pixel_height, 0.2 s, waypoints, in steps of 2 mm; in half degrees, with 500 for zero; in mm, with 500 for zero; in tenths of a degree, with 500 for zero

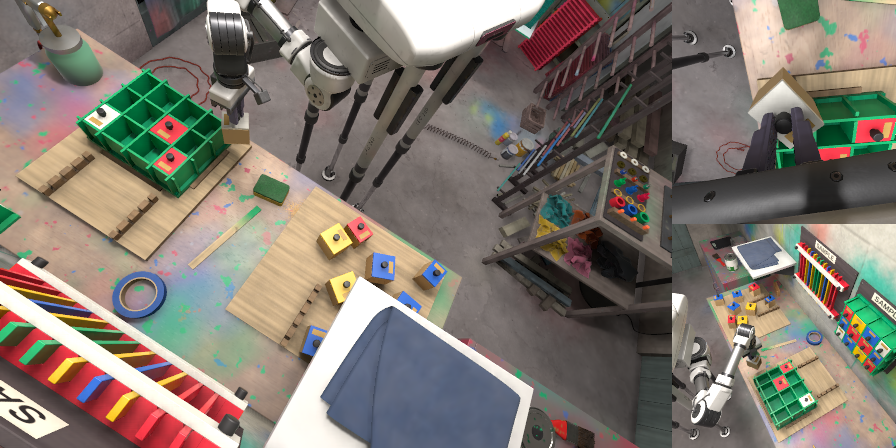R -105 656 529, 0 100 1, -39 1 -92, 16. Base. Camera 1753, 21 91 36, 97 -22 0

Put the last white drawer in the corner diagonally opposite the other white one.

R229111548500479500484 B499500500
